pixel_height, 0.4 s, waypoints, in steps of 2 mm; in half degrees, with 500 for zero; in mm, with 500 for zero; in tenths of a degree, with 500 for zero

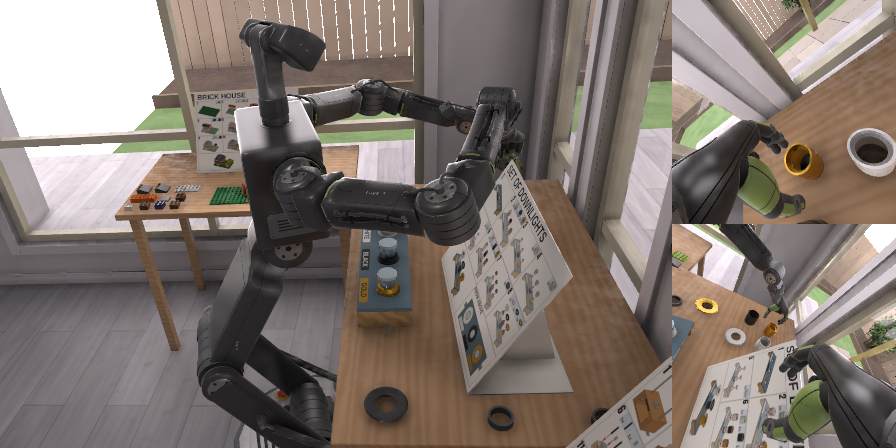R 306 591 1140, -1 100 0, 45 1 90, 65, tips 15 7 124, 24 87 125, 6 87 126, -10 40 66, -22 39 59. L 433 823 1528, -1 100 0, -100 -1 0, 66, tips 15 -6 124, 23 -87 125, 7 -87 125, -10 -40 65, -22 -39 59. Base. Camera 1752, -4 52 85, 100 8 0

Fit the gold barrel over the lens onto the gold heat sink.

R505165589499503500501t500500500i500500500m500500500l500500500 L510183459501497500501t500500500i500500500m500499500r500500499l500500500 B500500500
